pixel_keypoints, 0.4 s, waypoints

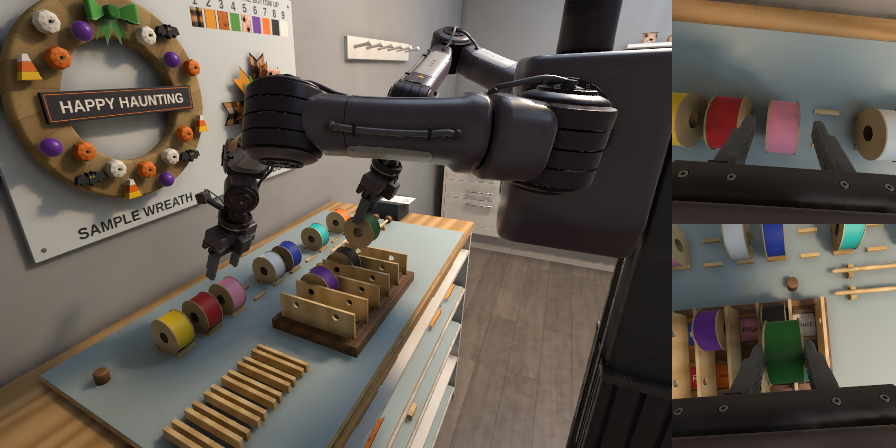R 64 -20 902, -33 78 53, 50 -34 80, 40. L -257 98 857, -33 78 53, 50 -33 80, 60. Base. Camera 527, -3 -93 -37

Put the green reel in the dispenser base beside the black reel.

R563437461537507467546496461 L397502500399552500374574500 B500500500
